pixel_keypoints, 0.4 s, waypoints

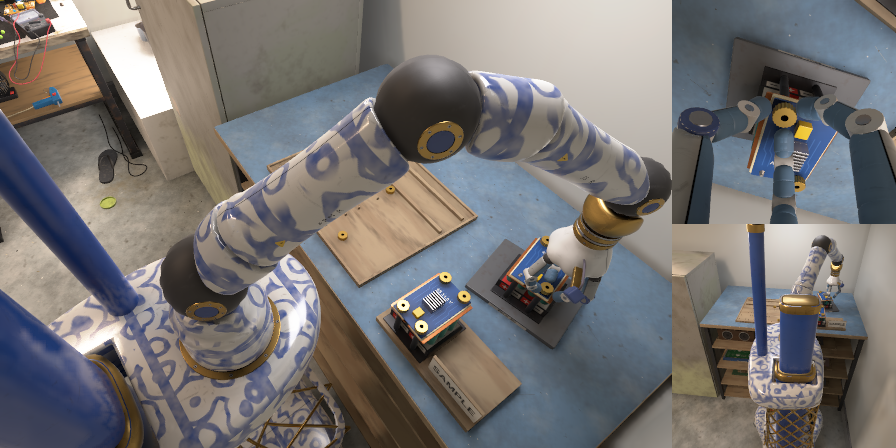R 368 106 723, -2 61 79, -55 -67 50, 25, tips 0 -21 147, 17 10 147, -18 10 146. Base. Camera 1597, 2 -61 -79

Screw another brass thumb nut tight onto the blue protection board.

R744532502717592516703589487t500507500i496497500m504498500 B500500500
